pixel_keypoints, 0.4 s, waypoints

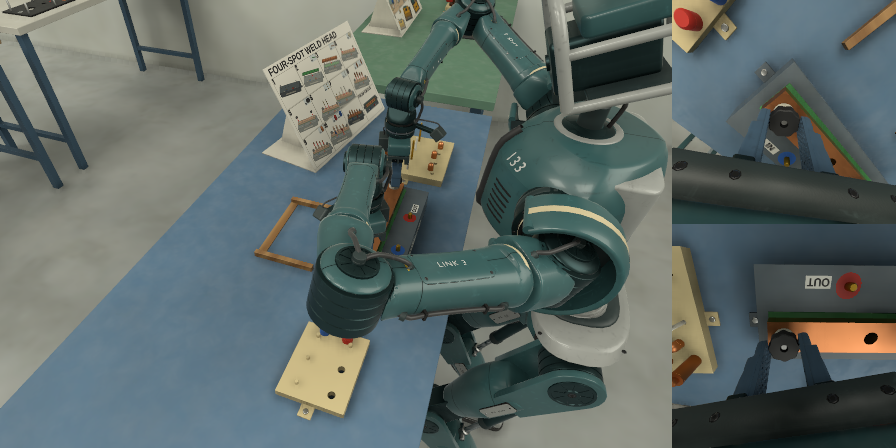R 142 -113 1062, 1 74 67, -11 67 -73, 32. L 52 53 883, 2 74 68, -28 -64 71, 32. Base. Camera 736, -1 -74 -68

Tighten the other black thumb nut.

R562362499561426485554430514 L526469499527533485521542513 B500500500
